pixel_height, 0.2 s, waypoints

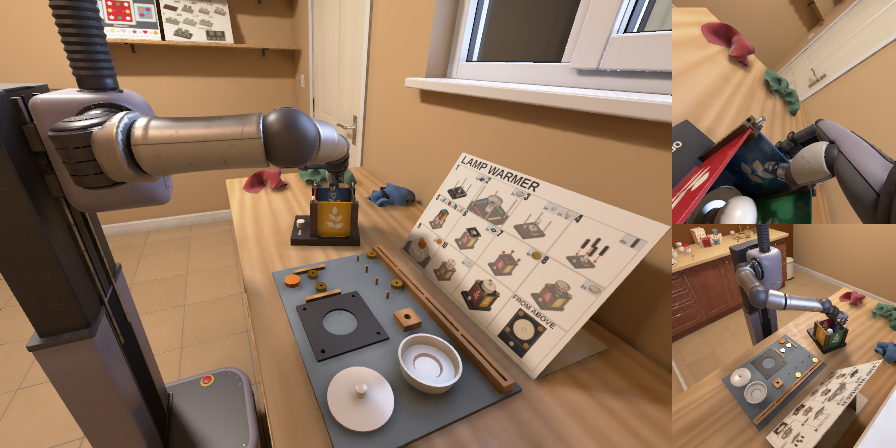R 0 342 862, 2 99 15, 8 -15 99, 3, tips 11 31 104, 20 45 106, 4 47 105, -8 37 46. Base. Camera 458, 1 47 88, 100 -2 0

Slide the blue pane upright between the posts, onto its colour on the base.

R333178154500499501511t501494500i500509500m501507500r500499504 B500500500
